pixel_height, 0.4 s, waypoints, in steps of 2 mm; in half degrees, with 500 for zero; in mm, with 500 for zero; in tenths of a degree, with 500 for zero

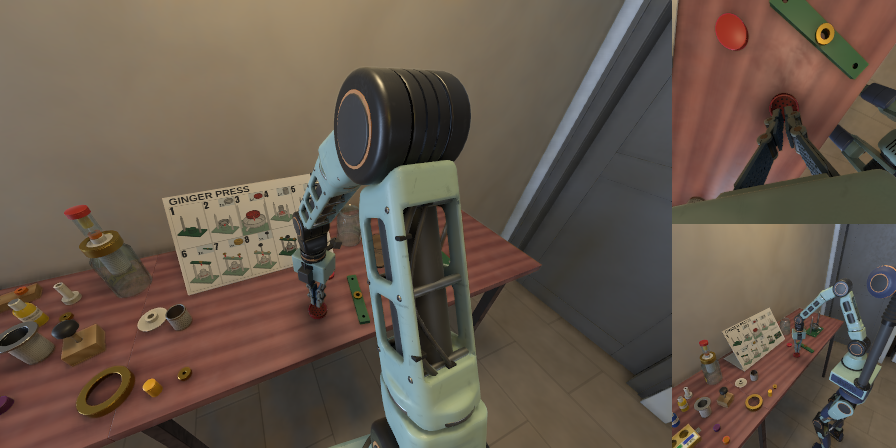R -55 602 434, 0 100 0, 88 0 -48, 6. Base. Camera 1574, 0 60 80, 100 0 0

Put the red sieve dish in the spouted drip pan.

R316299484500500501502 B500500500
